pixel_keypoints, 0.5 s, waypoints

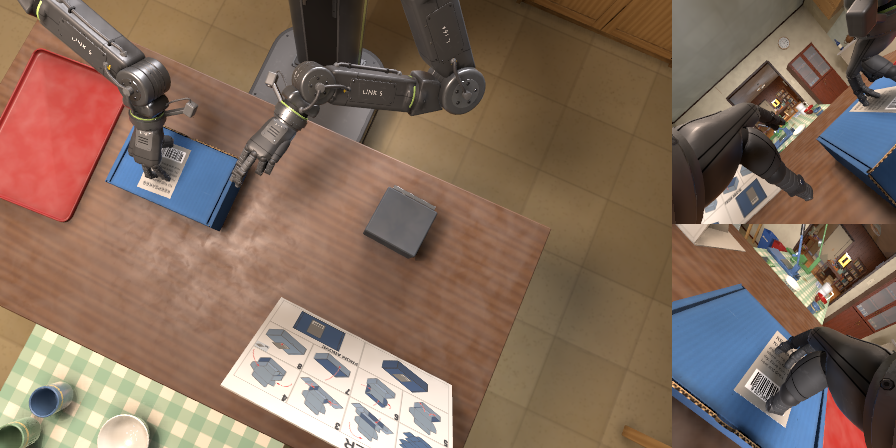R -360 -132 978, -1 14 99, -32 94 -13, 53, tips 7 2 103, 27 73 108, 2 63 107, -8 35 53, -18 33 47. L -163 -110 901, -36 55 75, 50 -56 66, 81, tips 13 11 103, 20 -87 105, 5 -90 105, -8 -34 55, -18 -33 50. Base. Camera 1047, 1 -13 -99

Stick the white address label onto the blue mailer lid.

R309384510340377510322442508t502490499i495515496m506543492r500499502l500500502 L431352501431400501399437502t500500500i499498499m500499500r500500500l500500499 B500500500
